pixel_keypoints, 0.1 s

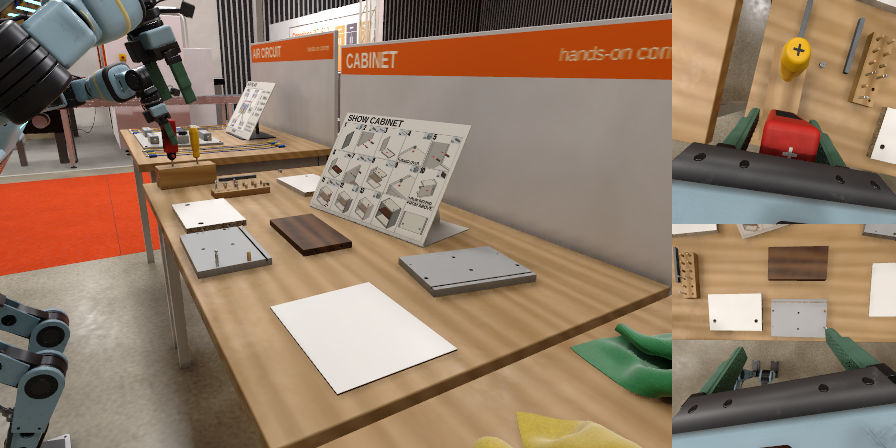R -313 -253 848, 25 82 52, 66 25 -71, 110. L -553 -284 1455, 28 83 48, 52 29 -81, 66. Base. Camera 1139, 1 -94 -33

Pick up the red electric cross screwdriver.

R312211500 L319322500339375500333371500 B500500500
